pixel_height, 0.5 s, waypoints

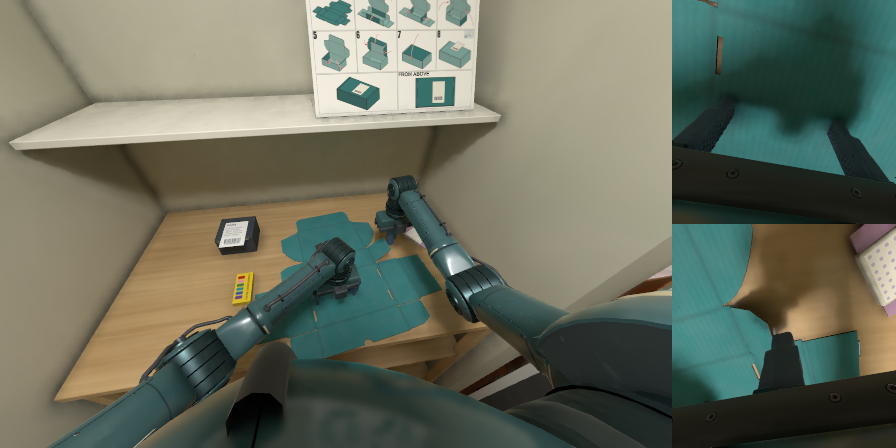R 179 544 506, 1 100 2, 97 -2 25, 0. L -1 592 334, -3 100 9, 96 0 28, 99. Base. Head -14 43. Camera 608, 0 68 73, 100 0 0

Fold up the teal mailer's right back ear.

R370245057514499506500 L335297002500500501501 B500500500
